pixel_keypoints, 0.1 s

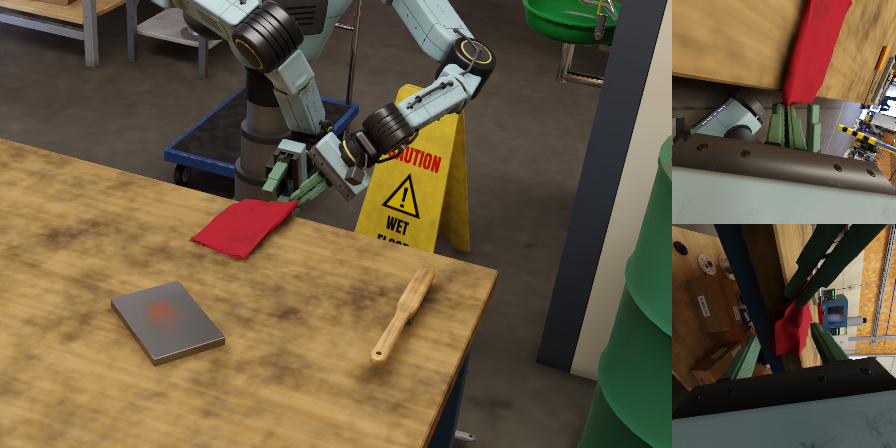R -119 -36 1784, -35 67 -65, -1 -70 -71, 71. L -66 -46 1750, -75 57 34, -64 -75 -16, 3. Camera 885, 8 -85 -51

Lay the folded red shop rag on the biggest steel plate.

R458414491435503491432450490 L513401500459455500465465500
